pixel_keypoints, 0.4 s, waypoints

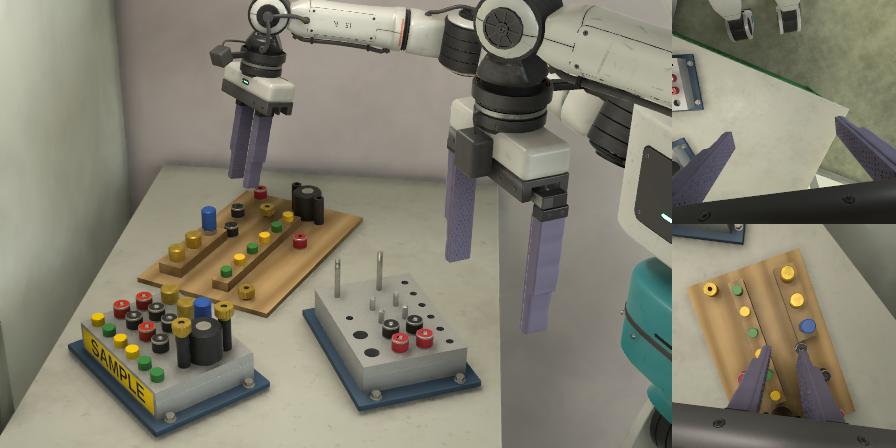R -144 -76 1754, -18 92 34, -59 -38 71, 33. L 150 55 1062, -1 88 47, 40 44 -80, 128. Base. Camera 894, 1 -88 -47

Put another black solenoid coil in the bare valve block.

R411371532404485531389465531 L667414500698643500618532500 B500500500
